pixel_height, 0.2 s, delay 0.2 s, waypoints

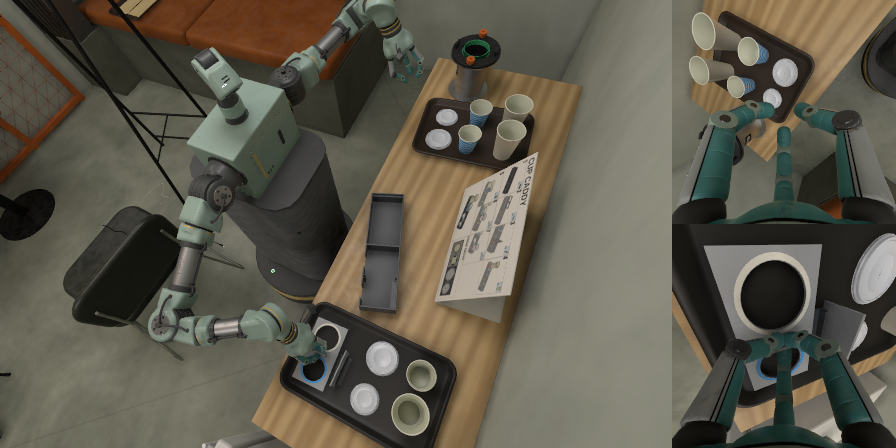R -216 1091 135, 35 92 -18, 48 -34 -81, 1, tips 0 -7 146, 6 3 146, -10 6 147. L 115 837 933, 36 91 -18, -80 20 -57, 27, tips 0 22 147, 19 -11 146, -19 -11 146. Base. Camera 1130, -13 89 44, 99 15 0

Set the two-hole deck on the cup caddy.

R317339098501500499499t500512494i485491489m518489489 L410073293499501500501t500500500i500500500m500500500 B500500500
